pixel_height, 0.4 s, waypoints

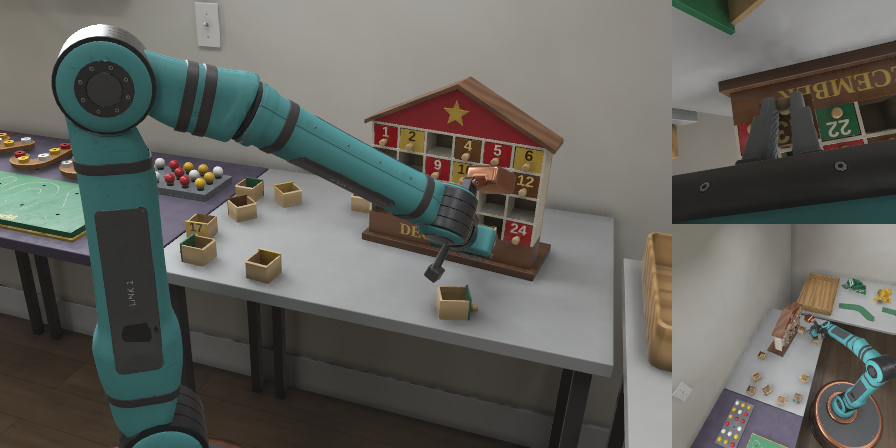R 262 590 1127, 36 66 66, -88 0 48, 13. Base. Camera 671, 0 43 90, 100 -1 0

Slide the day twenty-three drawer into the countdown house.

R476246080500500500497 B500500500
